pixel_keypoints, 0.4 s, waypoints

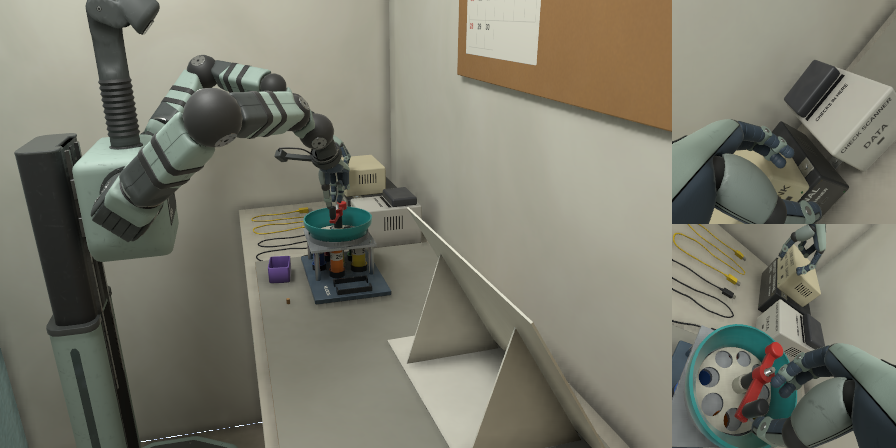R -7 -53 1317, 5 93 35, 36 -34 87, 30, tips 13 18 105, 20 60 105, 5 61 106, -8 34 56. L -8 -155 1637, 5 93 35, -98 11 -14, 45, tips 12 -10 105, 20 -68 105, 6 -68 105, -9 -34 55. Base. Camera 620, -5 -94 -35

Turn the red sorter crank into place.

R493393503493475507499467500t500506500i500496500m500494500r500501500 L494351500483417500508414500t500500500i500500500m500500500r500500499 B500499500
